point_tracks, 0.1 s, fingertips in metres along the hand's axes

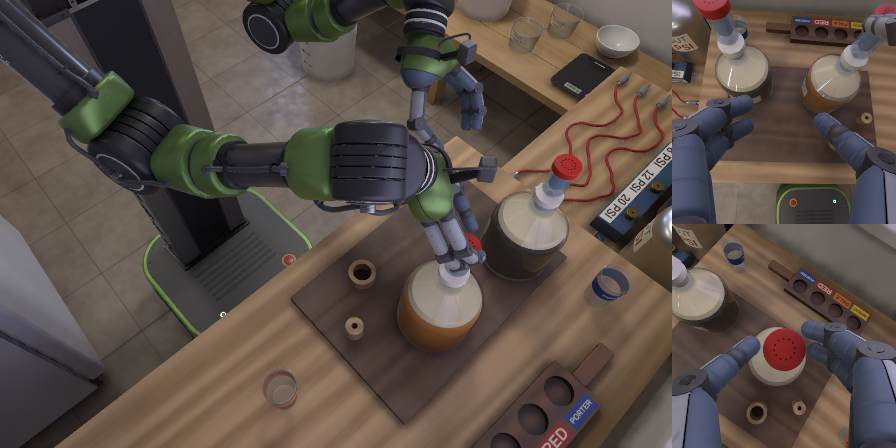R 175 22 629, 58 60 55, -19 76 -62, 40, tips 0 -31 146, 12 24 146, -12 29 147. L 178 -139 723, 42 82 39, -77 55 -31, 54, tips 0 36 145, 12 -35 146, -12 -35 146. Base. Camera 853, -1 -52 -86
0: (424.6, 180.4, 0.562)
1: (468.2, 222.2, 0.647)
2: (467.6, 257.7, 0.610)
3 thumb: (0.000, -0.031, 0.146)
4 index: (0.012, 0.024, 0.146)
5 middle: (-0.012, 0.029, 0.147)
10: (425.2, 55.7, 0.676)
11: (435.2, 143.6, 0.712)
12: (469.5, 119.5, 0.735)
13 thumb: (0.000, 0.036, 0.145)
14 index: (0.012, -0.035, 0.146)
15 middle: (-0.012, -0.035, 0.146)
base: (0.000, 0.000, 0.000)

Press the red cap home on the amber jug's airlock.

0: (427.3, 163.2, 0.559)
1: (471.4, 203.5, 0.648)
2: (470.9, 246.2, 0.602)
3 thumb: (0.000, -0.036, 0.146)
4 index: (0.012, 0.034, 0.147)
5 middle: (-0.012, 0.035, 0.147)
10: (425.1, 55.5, 0.676)
11: (435.0, 143.5, 0.711)
12: (469.5, 119.3, 0.735)
13 thumb: (0.000, 0.037, 0.146)
15 middle: (-0.012, -0.036, 0.146)
